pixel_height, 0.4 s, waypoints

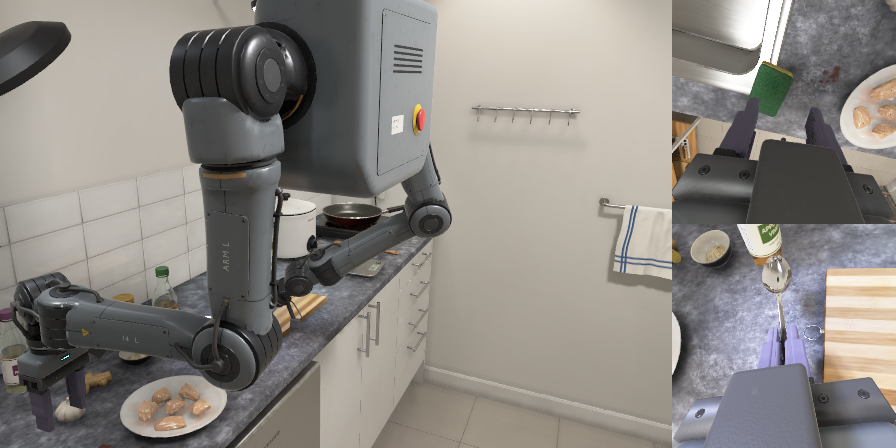R -242 630 1250, -75 65 15, 21 0 98, 9. L -456 554 760, 0 100 0, 35 0 94, 55. Base. Camera 708, 0 28 96, 100 -1 0

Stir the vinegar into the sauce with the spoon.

R240318083501497499491 L061410155 B500500500
